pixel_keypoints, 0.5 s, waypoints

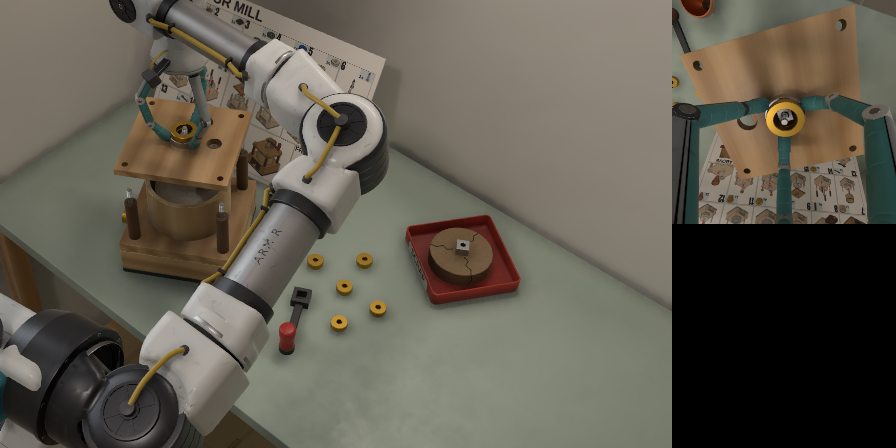R -235 -140 1493, -7 67 74, -60 -62 51, 38, tips 0 -24 198, 23 14 199, -22 13 199. Camera 1272, 7 -67 -74

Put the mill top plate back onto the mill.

R346285507357386509343363504t500525492i468480487m532481487
